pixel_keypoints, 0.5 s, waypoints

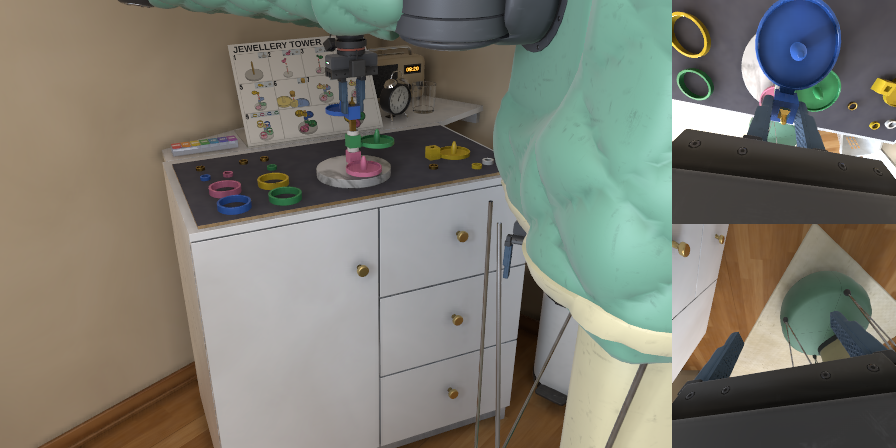R 428 115 1311, -4 96 28, 90 16 -42, 110. L 38 -271 1413, 3 91 42, 93 -18 31, 28. Camera 1329, -3 -91 -42

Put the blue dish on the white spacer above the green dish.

R704499500 L514265508524341507508344509
